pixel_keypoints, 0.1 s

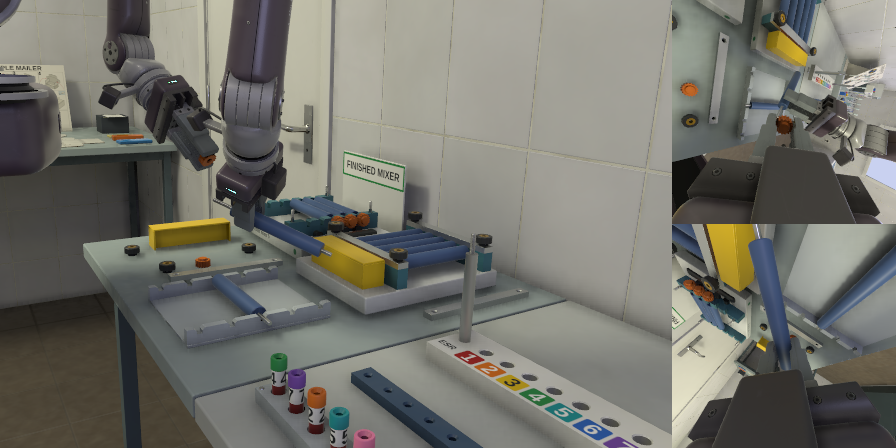R -124 -14 891, -12 58 81, -43 70 -57, 21. L -199 -105 936, 60 75 -27, 39 -57 -72, 23. Base. Camera 339, 3 -97 -25

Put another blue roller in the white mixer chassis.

R409405499414468500403479517 L327313500370388509367402491 B500500500
